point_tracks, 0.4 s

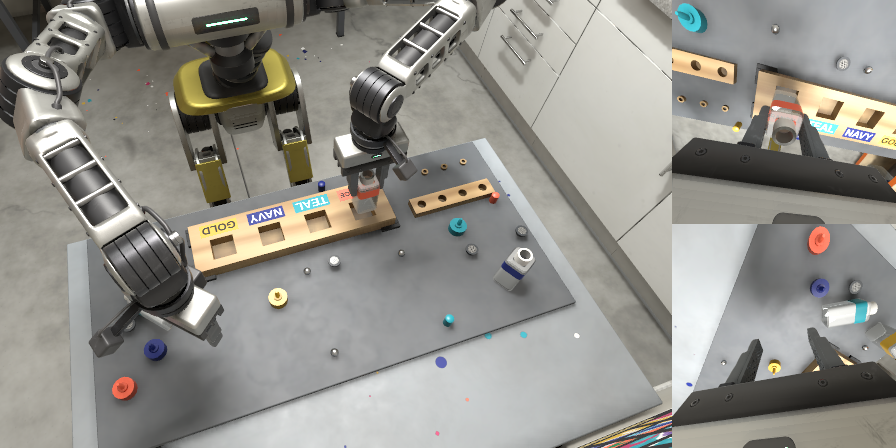R -205 147 651, -2 53 85, -90 -38 22, 64. L 54 -70 807, -2 52 85, -94 27 -19, 40. Base. Camera 763, 2 -53 -85
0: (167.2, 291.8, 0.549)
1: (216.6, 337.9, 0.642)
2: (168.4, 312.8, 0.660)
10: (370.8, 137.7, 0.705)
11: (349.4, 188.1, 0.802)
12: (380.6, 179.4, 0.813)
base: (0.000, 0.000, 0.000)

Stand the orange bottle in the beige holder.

0: (165.3, 289.7, 0.546)
1: (215.3, 336.3, 0.638)
2: (166.9, 311.1, 0.657)
10: (369.4, 138.6, 0.706)
11: (349.9, 188.4, 0.803)
12: (377.9, 180.8, 0.813)
